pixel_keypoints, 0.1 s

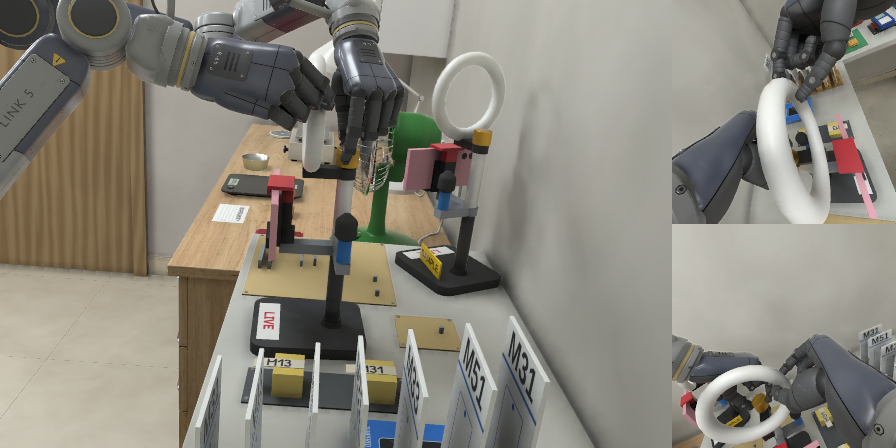R -25 -137 700, 55 29 78, 81 6 -59, 8, tips 15 31 124, 16 62 125, 7 45 63, -10 43 56, -22 42 51. L 14 -94 786, -15 93 33, -38 -36 85, 10, tips 6 -30 124, 23 -64 125, 6 -45 69, -10 -42 61, -22 -41 55. Camera 453, 9 -93 -35

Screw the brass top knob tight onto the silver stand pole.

R407238500471320497485318503t502512497i502488496m500500500r500500500l501500500 L526244500508385495514391506t504478497i499520494m500500500r500500500l500500499
